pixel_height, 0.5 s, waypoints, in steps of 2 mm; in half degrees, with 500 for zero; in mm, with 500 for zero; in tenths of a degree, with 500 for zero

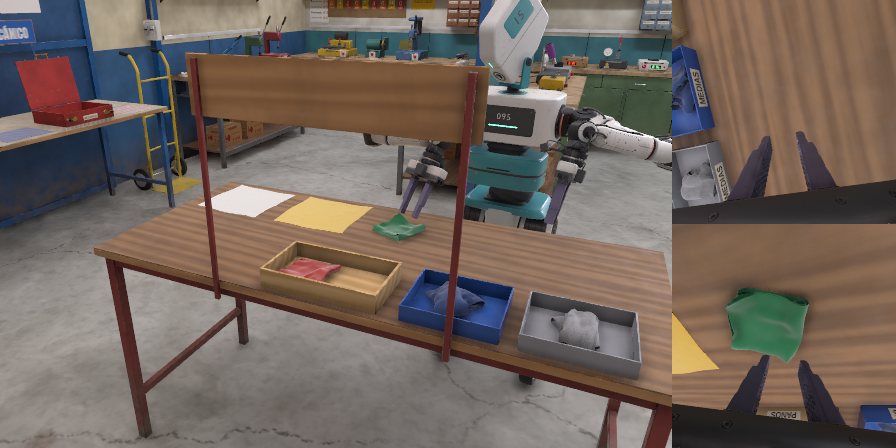R 239 640 1613, -39 86 -32, 67 4 -74, 44. L 617 582 1406, -27 94 -21, 50 32 81, 37. Base. Camera 1523, 0 39 92, 100 0 0

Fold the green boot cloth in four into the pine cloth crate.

R409212441498500502500 L550219471500500501500 B500500500
